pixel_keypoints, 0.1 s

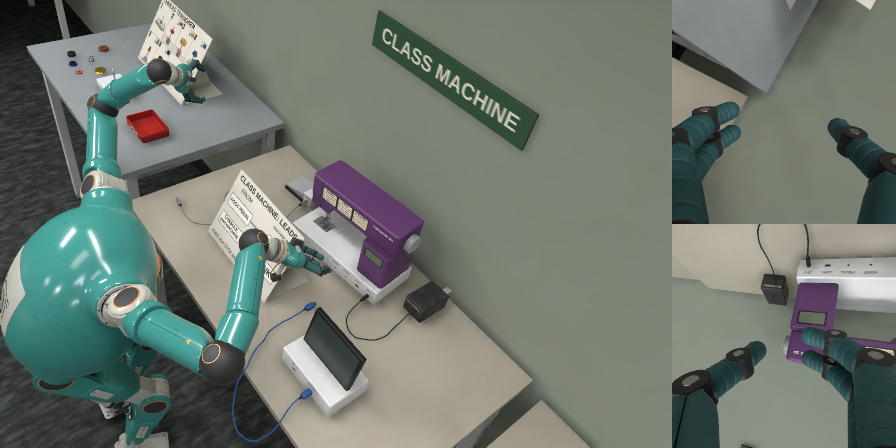R -39 109 1485, 68 27 69, -54 -46 71, 31, tips 0 -25 145, 12 23 147, -12 23 147. L -452 -468 1847, 29 -8 95, 15 -98 -13, 79, tips 0 49 145, 12 -47 147, -12 -47 147. Base. Camera 1418, 13 -70 -70

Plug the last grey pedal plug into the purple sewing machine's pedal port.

R452544500489566502481553498t500500500i500500500m500500500 L345281500367266500363314500t500501500i500500500m500500500 B495510571
